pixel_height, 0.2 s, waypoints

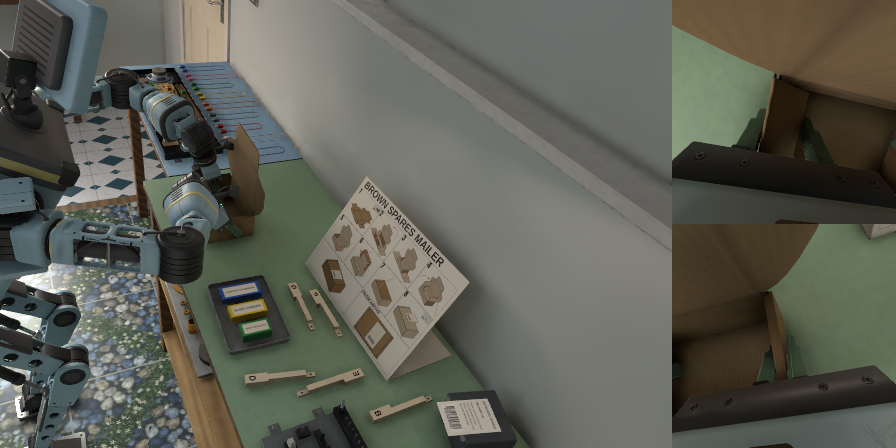R -147 992 1210, 54 80 26, 43 0 -90, 9. L -232 991 1383, 25 97 8, 44 -3 -90, 47. Base. Camera 1017, 8 61 79, 99 -14 0

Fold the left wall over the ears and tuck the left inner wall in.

R234234007500500499498 L215191018503500501490 B500500500
